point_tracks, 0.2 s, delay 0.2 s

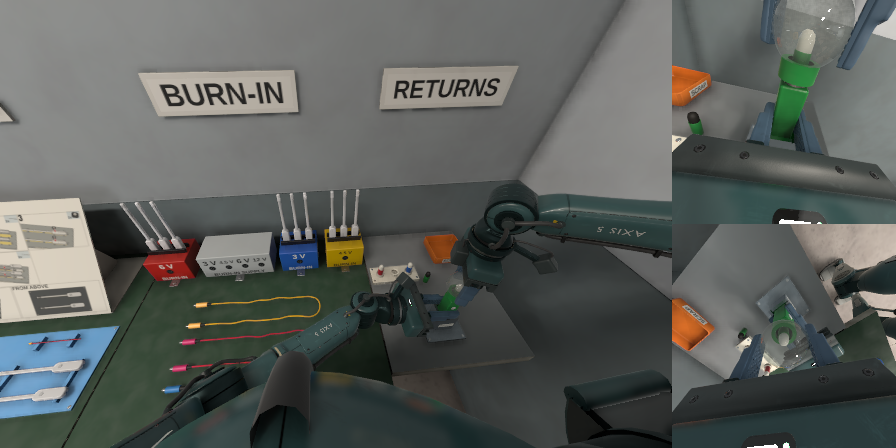R 262 132 497, 0 74 67, -31 64 -71, 55. L 264 194 554, 98 3 17, 11 67 -73, 27. Base. Camera 592, 0 -74 -67
0: (484.1, 247.5, 0.416)
1: (458.8, 272.0, 0.523)
2: (461.0, 301.7, 0.470)
10: (399.8, 307.4, 0.533)
11: (452.5, 315.5, 0.537)
12: (443.4, 297.0, 0.571)
base: (0.000, 0.000, 0.000)

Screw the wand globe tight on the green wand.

0: (483.5, 247.5, 0.416)
1: (457.6, 269.2, 0.529)
2: (461.4, 305.2, 0.465)
10: (400.0, 307.3, 0.533)
11: (452.2, 314.3, 0.539)
12: (444.1, 297.9, 0.569)
